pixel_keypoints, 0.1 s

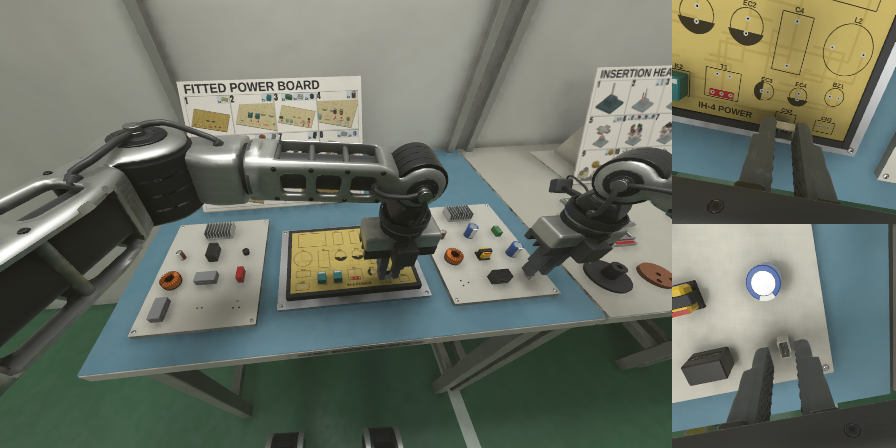R 385 84 462, 0 70 71, 99 -7 7, 19. L 96 87 442, 0 70 72, 100 -7 7, 15. Base. Head -2 46. Camera 430, 0 -70 -72

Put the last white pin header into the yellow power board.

R743500503 L563503507556570505545571507 B500500500
